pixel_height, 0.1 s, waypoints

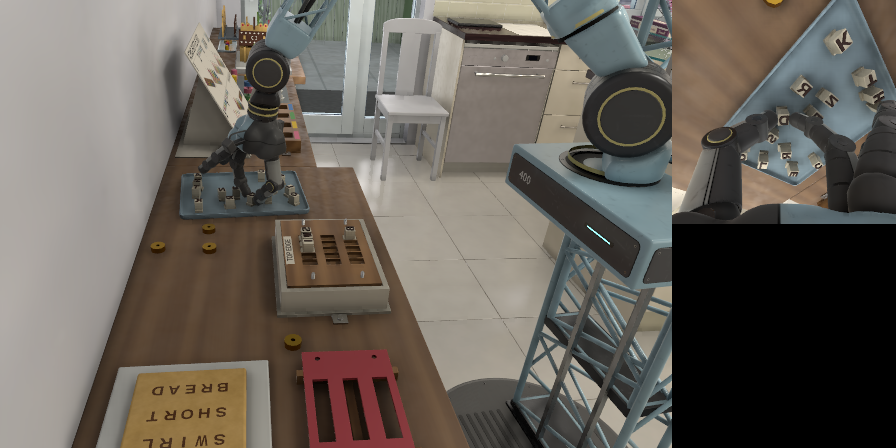R -146 509 1043, -13 99 9, -80 -16 58, 14, tips 0 -21 175, 30 120 161, 0 17 177, -30 122 159. Base. Camera 545, 3 48 87, 100 -7 0

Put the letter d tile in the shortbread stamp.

R252190036500499501499t500501500i500504495m500500500r500502497 B499500500
